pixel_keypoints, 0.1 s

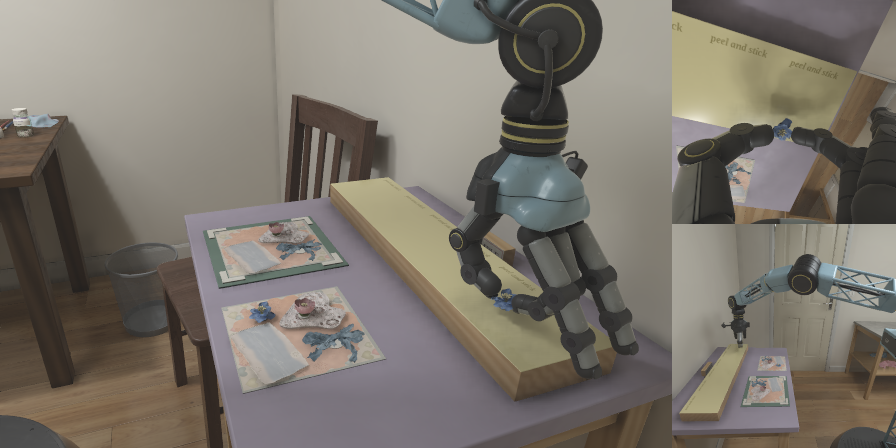R 192 87 543, 0 92 40, 54 33 -77, 20, tips 0 -24 158, 30 115 165, 0 19 160, -30 115 165. Base. Camera 373, 1 -91 -42

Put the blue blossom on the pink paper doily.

R684465501656602497681624504t500502499i500500500m500498499r500501499 B500500500
